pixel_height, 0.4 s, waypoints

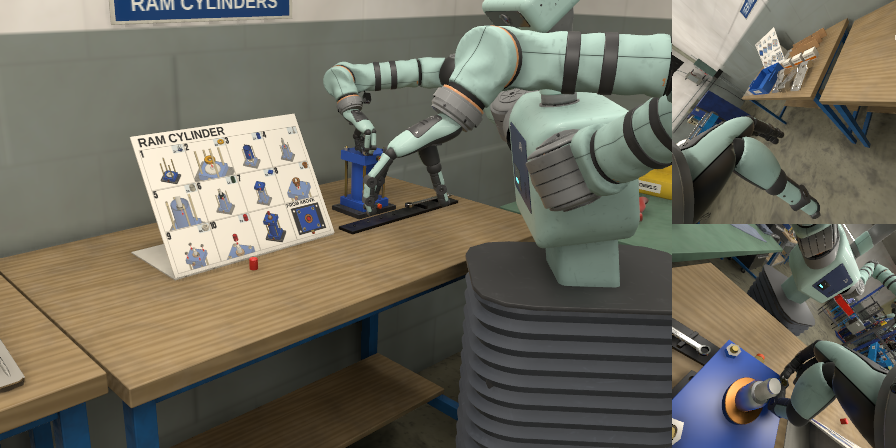R 76 420 1719, 1 100 1, 49 0 -87, 2, tips 14 28 90, 15 48 91, 6 37 56. L 93 267 854, 0 100 0, 96 0 26, 81, tips 13 10 103, 18 -89 104, 3 -90 105. Base. Camera 576, 0 33 94, 100 -1 0

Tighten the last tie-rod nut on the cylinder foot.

R364155156500516501499t501501499i500499499m500500500 L406201308500500500500 B500500500
